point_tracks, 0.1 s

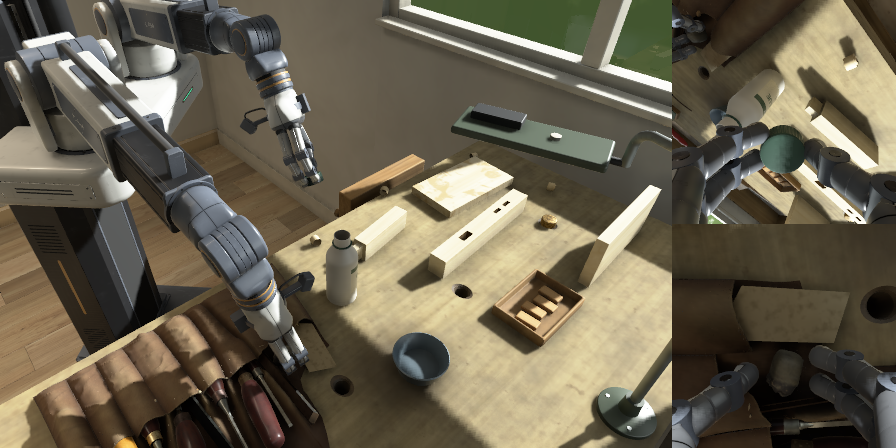R -82 197 776, 18 68 71, 56 53 -64, 37, tips 0 -28 146, 12 27 147, -12 27 147. L -46 -89 868, 36 90 23, 15 -30 94, 26, tips 0 22 145, 12 -19 147, -12 -21 147. Camera 680, 0 -77 -64
0: (261.5, 305.0, 0.691)
1: (274.6, 334.9, 0.795)
2: (292.2, 359.9, 0.758)
3: (0.000, -0.028, 0.146)
4: (0.012, 0.027, 0.147)
5: (-0.012, 0.027, 0.147)
10: (283.2, 108.2, 0.841)
11: (311.6, 170.3, 0.890)
12: (306.6, 175.4, 0.847)
13: (0.000, 0.022, 0.145)
14: (0.012, -0.019, 0.147)
15: (-0.012, -0.021, 0.147)

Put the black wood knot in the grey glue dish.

0: (262.0, 305.2, 0.691)
1: (275.9, 336.3, 0.793)
2: (291.7, 358.8, 0.760)
3: (0.000, -0.023, 0.146)
4: (0.012, 0.023, 0.147)
5: (-0.012, 0.023, 0.147)
10: (283.2, 108.2, 0.841)
11: (310.8, 171.1, 0.883)
12: (307.4, 174.5, 0.854)
13: (0.000, 0.015, 0.143)
14: (0.012, -0.014, 0.145)
15: (-0.012, -0.015, 0.146)
